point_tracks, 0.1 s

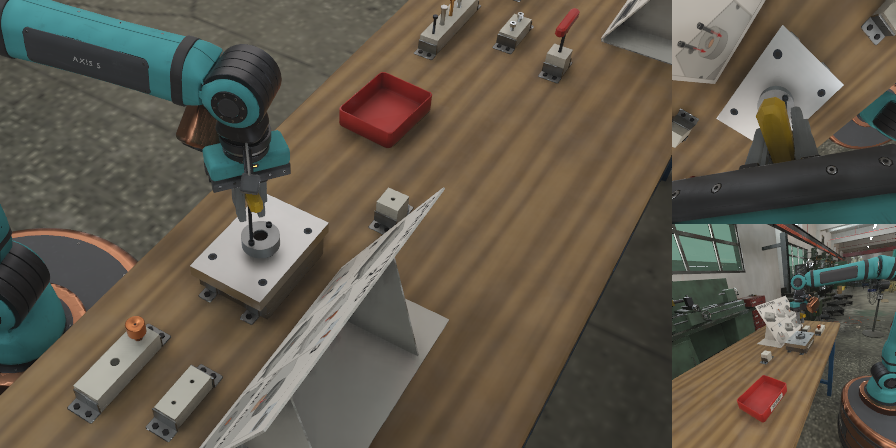R -125 -21 1222, -3 68 73, -93 25 -27, 17. Camera 1041, 2 -68 -73
0: (245.1, 146.9, 1.135)
1: (261.7, 205.4, 1.227)
2: (237.1, 211.7, 1.217)

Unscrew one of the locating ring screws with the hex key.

0: (243.4, 148.1, 1.133)
1: (255.3, 210.4, 1.220)
2: (241.5, 207.9, 1.223)
